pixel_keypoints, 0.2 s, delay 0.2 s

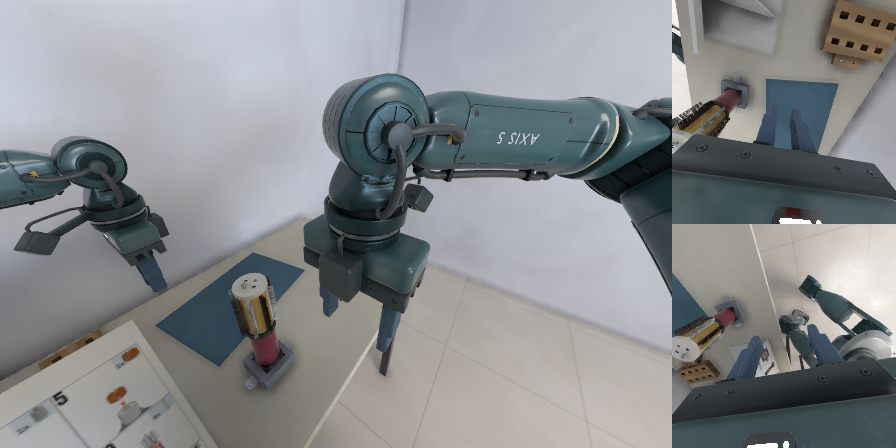R 23 112 263, -1 87 49, 80 30 -52, 64. L -322 100 398, 0 87 49, -82 -28 50, 19. Base. Head -9 29. Camera 531, 0 -87 -49

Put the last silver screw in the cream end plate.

R526511499491616500551671500 L240515566274589554281602558 B500500500
